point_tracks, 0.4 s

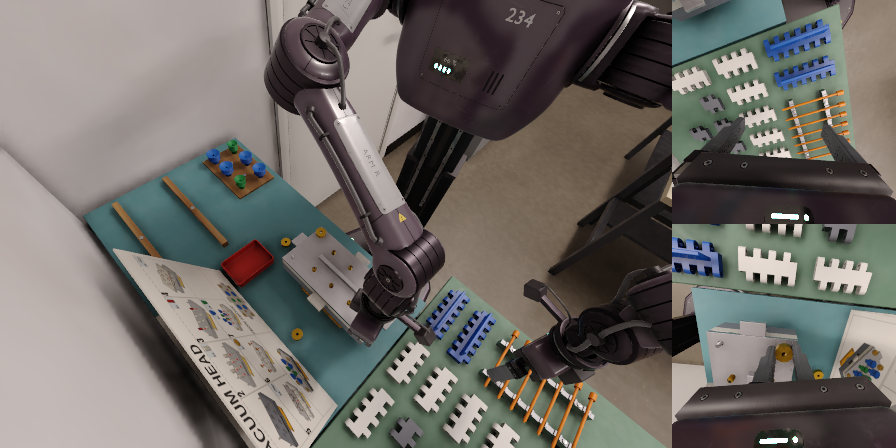R 62 210 631, -10 55 83, -54 67 -51, 23. L 331 245 547, -10 55 83, 92 -28 29, 110. Base. Camera 740, 9 -55 -83
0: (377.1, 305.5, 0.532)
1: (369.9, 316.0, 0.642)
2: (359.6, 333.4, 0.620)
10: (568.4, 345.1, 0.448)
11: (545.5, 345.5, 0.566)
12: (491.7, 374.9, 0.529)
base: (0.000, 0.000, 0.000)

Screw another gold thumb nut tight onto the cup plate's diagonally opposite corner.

0: (376.6, 305.9, 0.532)
1: (372.9, 324.0, 0.634)
2: (356.3, 325.8, 0.629)
10: (568.3, 345.1, 0.448)
11: (545.5, 345.5, 0.566)
12: (491.7, 374.9, 0.529)
